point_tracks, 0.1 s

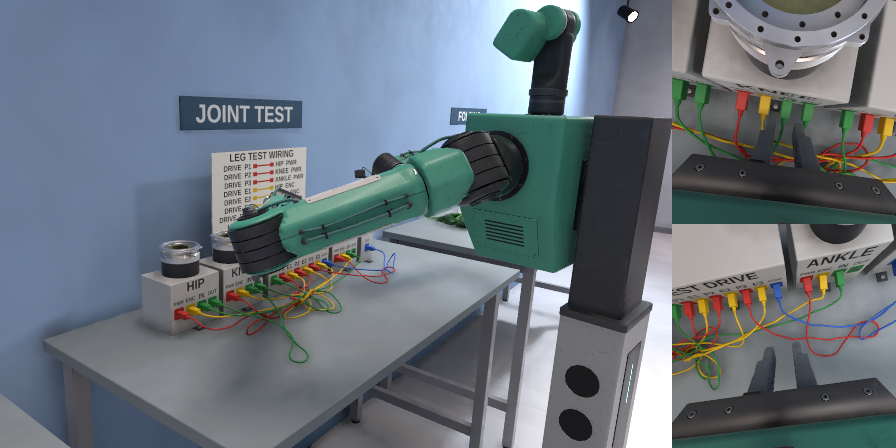R 75 21 1552, -34 84 43, 60 -16 79, 22. L -194 132 1359, -35 84 41, 58 -15 80, 22. Camera 537, 4 -97 -22
0: (376.0, 195.1, 1.500)
1: (356.6, 231.4, 1.535)
2: (364.6, 229.0, 1.568)
10: (273.4, 235.3, 1.310)
11: (265.1, 272.4, 1.376)
12: (253.8, 276.1, 1.342)

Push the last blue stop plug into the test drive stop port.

0: (377.7, 193.9, 1.495)
1: (358.4, 230.4, 1.530)
2: (366.3, 228.0, 1.563)
10: (272.0, 236.9, 1.314)
11: (263.7, 273.9, 1.379)
12: (252.3, 277.5, 1.346)
